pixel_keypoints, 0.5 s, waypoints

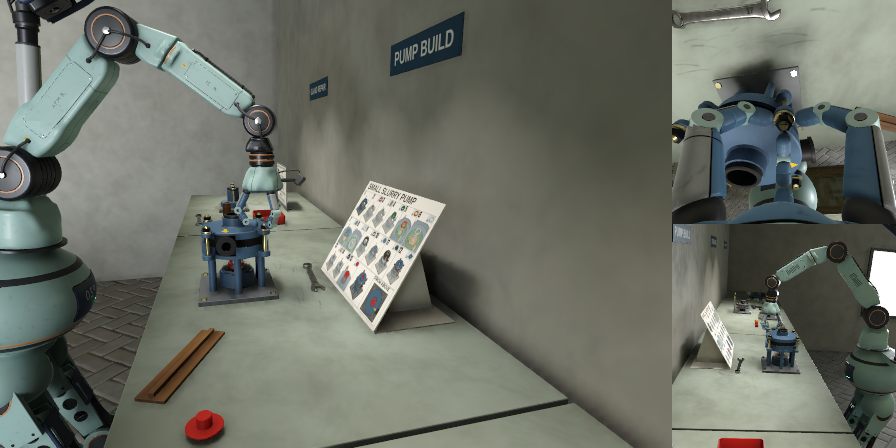R -175 8 1027, 0 97 22, -39 20 -90, 28, tips 0 -22 132, 19 11 132, -19 11 132. Base. Camera 1258, 1 -98 -22

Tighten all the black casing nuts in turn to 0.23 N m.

R425408506429479504425483508t500500500i500500500m500500500 B500500500
